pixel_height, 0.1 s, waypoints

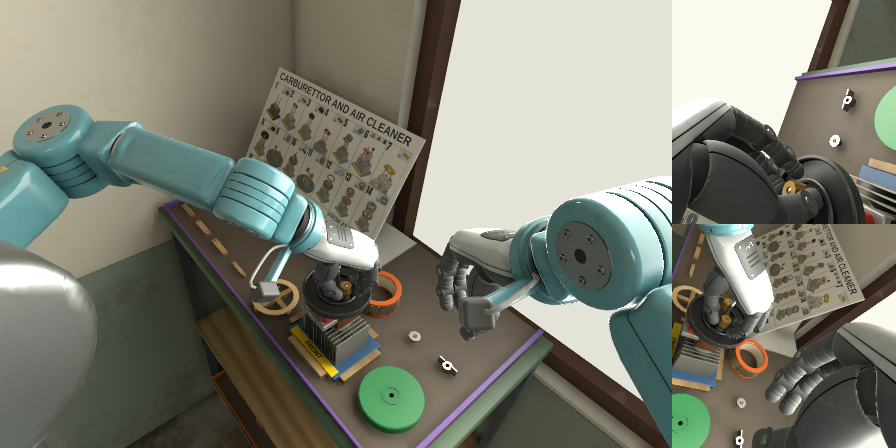R 147 355 283, 0 100 0, -16 0 99, 22, tips 15 28 125, 24 65 125, 7 66 126. L 31 458 409, 1 97 24, -99 5 -16, 13, tips 26 -34 123, 24 -64 126, 5 -58 123. Base. Camera 620, 2 64 77, 100 -4 0

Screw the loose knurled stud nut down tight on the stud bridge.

R461312265500500500501t500500500i500500500m500501500 L346285163501401500502t489503502i499505500m501499503 B500500500
